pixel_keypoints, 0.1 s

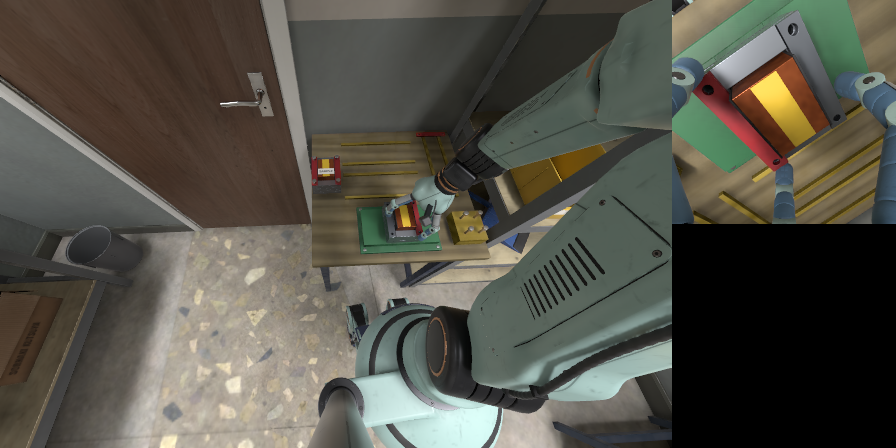R 194 -25 616, -29 41 86, -51 -83 22, 112, tips 0 -72 146, 44 25 148, -60 35 147. Base. Camera 1492, 0 -42 -91

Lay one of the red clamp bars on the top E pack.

R598450499584517499555454500t500496499i504503500m496501500 B500500500
